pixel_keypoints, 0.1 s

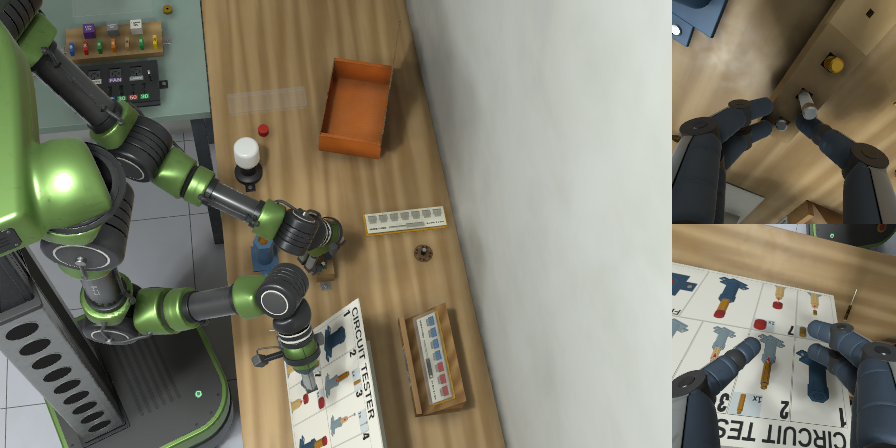R -70 271 1661, -4 45 89, -41 -82 39, 42, tips 0 -30 145, 12 29 147, -12 29 146. L -31 80 1972, -3 45 89, 80 -53 30, 20, tips 0 19 145, 12 -18 147, -12 -18 147. Camera 2705, 4 -45 -89

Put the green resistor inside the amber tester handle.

R462682500468732501457693499t500500500i500501500m500500500 L486517500491545499479558500t500497501i500497499m500503500
